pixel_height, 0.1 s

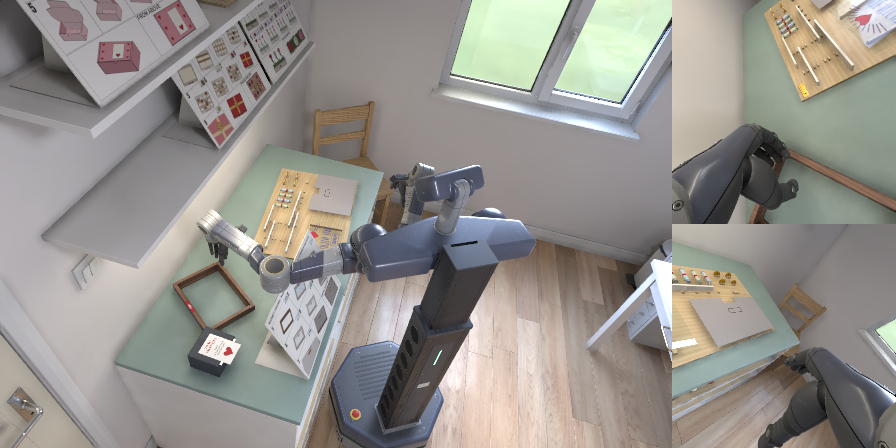R 375 1208 1404, 0 100 0, -26 0 96, 96, tips 15 -12 123, 21 106 124, 4 106 125, -13 107 122, -28 104 102. L -300 1302 1079, 3 95 -32, 7 -32 -94, 31, tips 15 -24 124, 21 -70 125, 4 -70 125, -12 -71 122, -28 -73 109. Base. Camera 1422, 7 70 71, 100 -9 0

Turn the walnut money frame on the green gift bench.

R397194213500500500500 L224260120501518500500t500499500i500501500m500499500r500499500l499501500 B500500500
